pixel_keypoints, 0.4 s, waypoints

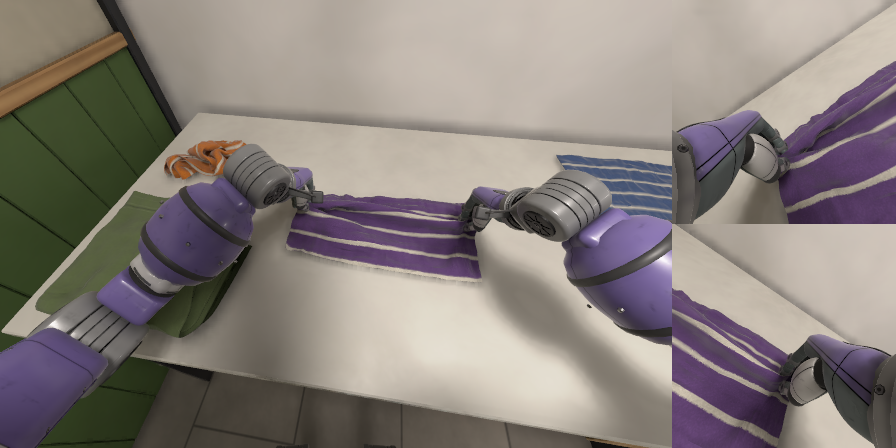R 275 8 546, -5 59 80, 15 -79 59, 0, tips 14 49 120, 23 57 125, 4 58 125, -13 52 122. L -67 -36 580, 6 58 81, -15 81 -57, 0, tips 15 -48 120, 21 -60 126, 4 -61 126, -13 -54 122. Base. Head 0 52. Camera 1279, 0 -62 -79

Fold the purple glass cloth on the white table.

R679424378640492418639479415t507529482i497477489m501488495r500500500 L452393385465462419467450417t506472483i499525489m501515493r500501500 E500501
